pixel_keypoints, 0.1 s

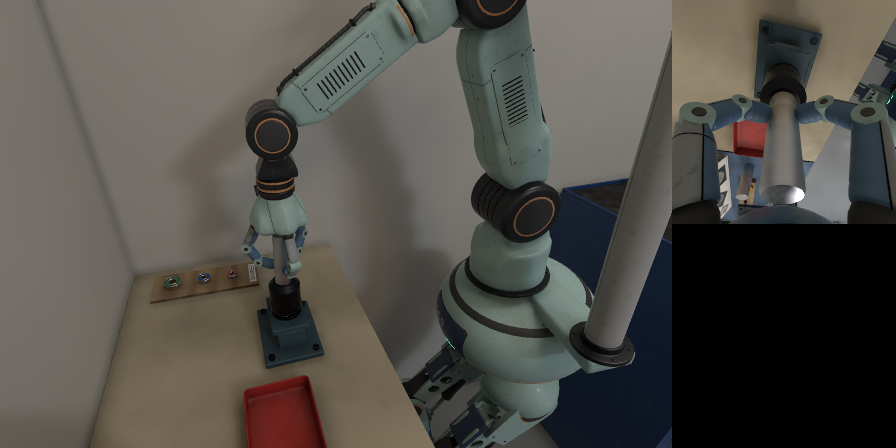R -95 78 663, 0 86 51, 100 2 -3, 25, tips 0 -21 132, 17 10 132, -18 10 132. Base. Camera 570, 0 -86 -51

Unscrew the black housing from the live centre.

R441474499433560504460565494t500497500i503502500m498501500 B500500500
